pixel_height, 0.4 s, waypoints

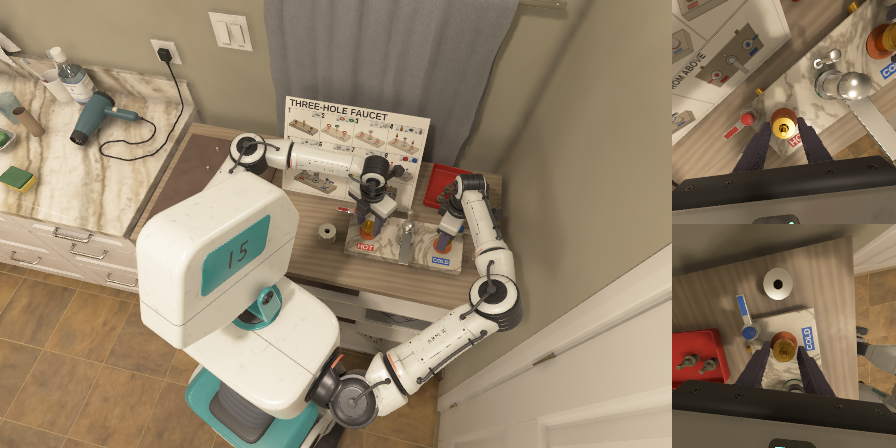R 300 1041 552, 0 100 0, -54 0 -84, 48. L 86 1041 598, 0 100 0, 72 0 -69, 48. Base. Camera 1115, -1 86 50, 100 1 0

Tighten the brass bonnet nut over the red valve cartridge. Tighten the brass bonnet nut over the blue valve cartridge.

R444239074500398500500 L368225074500399500500 B500500500
